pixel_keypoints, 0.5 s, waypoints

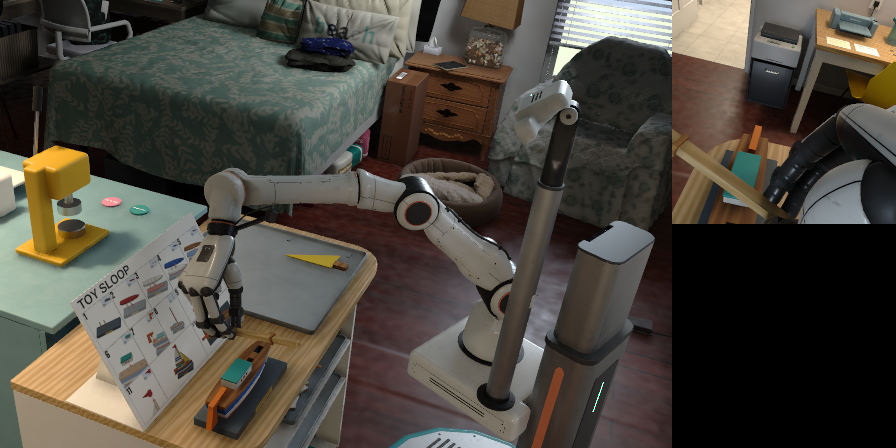R -223 217 1484, 24 91 34, -53 41 -74, 7, tips 22 53 176, 34 82 178, 9 80 178, -14 60 80, -31 60 73. Base. Camera 1070, 9 -87 -48

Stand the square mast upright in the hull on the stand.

R369566509399636490392644496t500513496i499493498m499492497r500500500l501500500 B500500500
